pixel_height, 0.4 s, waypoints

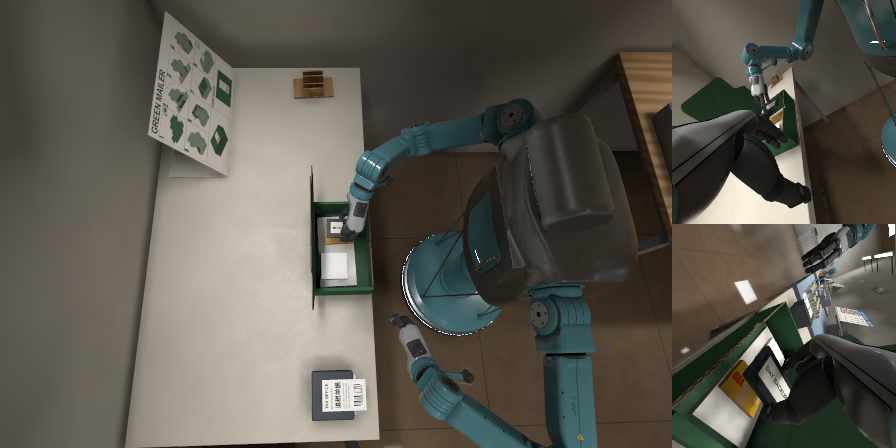R 51 1121 364, -42 91 -1, 0 -2 -100, 35, tips 14 12 124, 16 79 125, 6 45 63. L 209 1075 54, -5 99 13, 36 14 -92, 71, tips 15 -3 124, 21 -90 126, 4 -89 125. Base. Camera 1218, 3 95 32, 100 -3 0

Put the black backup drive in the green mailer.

R338231048500500500485t502522497i502478496m500500500 L404336142500500500499t500500500i500500500 B500500500
